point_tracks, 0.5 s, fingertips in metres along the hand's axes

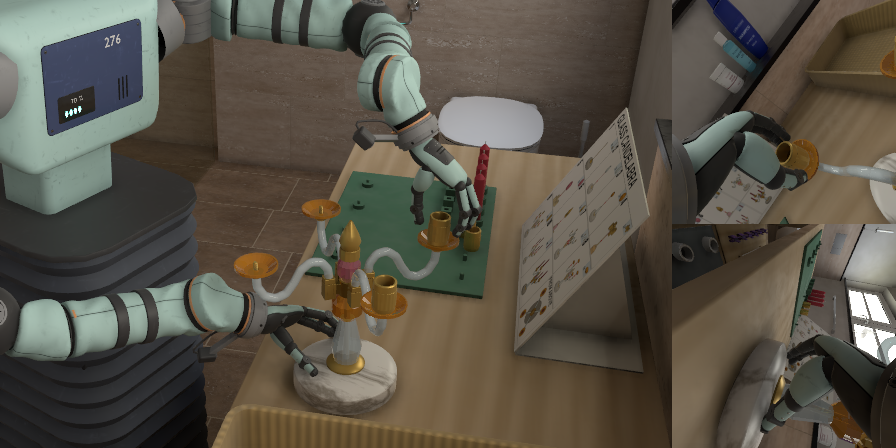R -19 190 1285, 73 68 1, 45 -48 75, 80, tips 2 -6 103, 13 88 104, 3 85 105. L 142 -2 1207, -6 88 47, -90 -25 36, 44, tips 13 -11 104, 20 -67 105, 5 -67 105. Base. Camera 818, 2 -88 -48
0: (262.1, 297.1, 1.285)
1: (305.9, 374.2, 1.248)
2: (337.2, 333.5, 1.323)
3 thumb: (0.002, -0.006, 0.103)
4 index: (0.013, 0.088, 0.104)
5 middle: (0.003, 0.085, 0.105)
10: (448.9, 140.4, 1.151)
11: (416.8, 215.7, 1.218)
12: (460.4, 227.3, 1.195)
13 thumb: (0.013, -0.011, 0.104)
14 index: (0.020, -0.067, 0.105)
15 middle: (0.005, -0.067, 0.105)
base: (0.000, 0.000, 0.000)

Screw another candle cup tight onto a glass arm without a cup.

0: (262.8, 300.9, 1.286)
1: (306.0, 378.2, 1.250)
2: (337.1, 338.2, 1.324)
3 thumb: (0.013, -0.006, 0.105)
4 index: (0.018, 0.085, 0.105)
5 middle: (0.003, 0.084, 0.105)
10: (449.8, 140.5, 1.149)
11: (424.2, 223.3, 1.199)
12: (456.4, 219.5, 1.213)
13 thumb: (0.013, -0.018, 0.104)
14 index: (0.020, -0.059, 0.105)
15 middle: (0.005, -0.058, 0.105)
